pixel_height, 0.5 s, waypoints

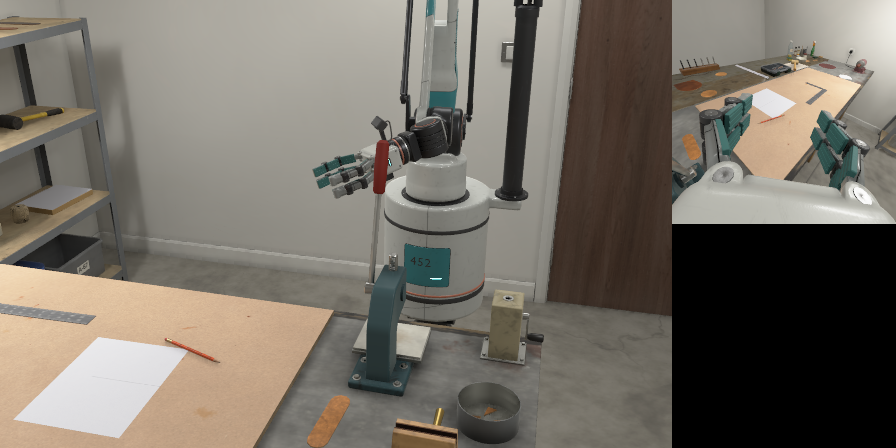R -27 514 1396, -89 24 -38, -36 13 93, 95. Camera 837, -1 40 92, 100 2 0

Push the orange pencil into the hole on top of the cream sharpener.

R286176354501450534424
